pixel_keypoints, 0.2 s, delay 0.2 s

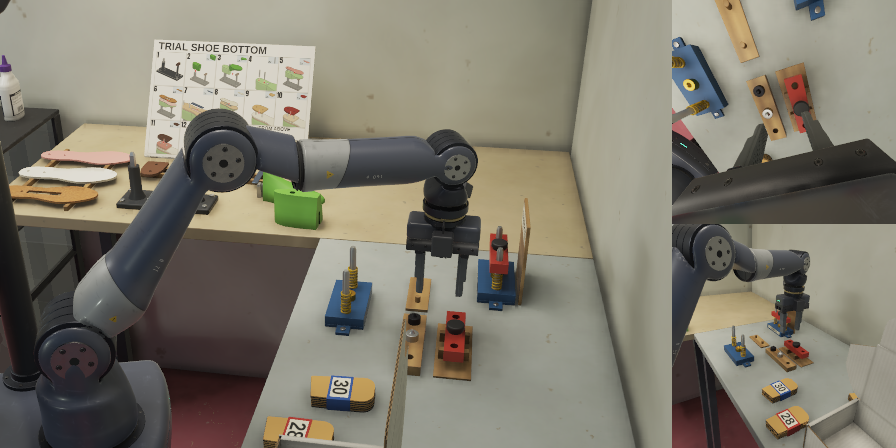R 166 99 1334, -1 88 47, 99 8 -14, 52. Base. Camera 821, 0 -89 -46

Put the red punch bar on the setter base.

R624529503597622503641628503 B500500500
